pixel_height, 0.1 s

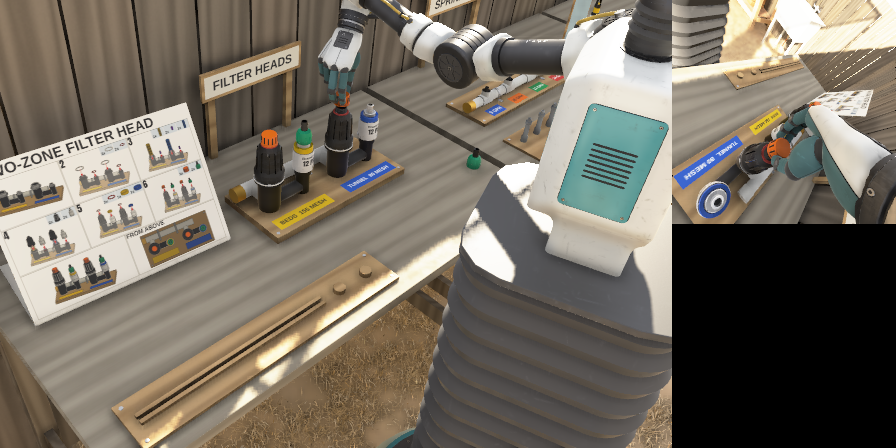R 63 754 1333, 0 100 0, -40 0 -92, 26, tips 15 26 124, 24 67 125, 6 68 125, -10 43 56, -22 41 51. Base. Camera 987, 4 65 76, 100 -6 0

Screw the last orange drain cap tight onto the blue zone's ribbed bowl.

R342095227500500500485t502525492i498487496m500487495r500500500l500500500 B500500500
